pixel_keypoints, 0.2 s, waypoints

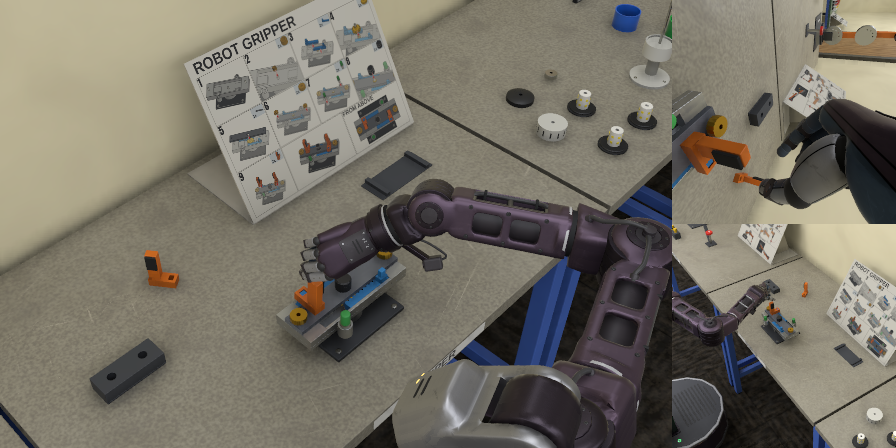R -29 58 1208, -53 12 84, -70 49 -52, 15, tips 13 20 105, 13 59 105, 5 37 62, -8 34 55, -18 33 50. Base. Camera 1046, 0 -72 -70

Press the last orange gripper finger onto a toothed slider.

R525545497488546498469566497t500500500i500500500m500500500r500500500l501500499 B500500500
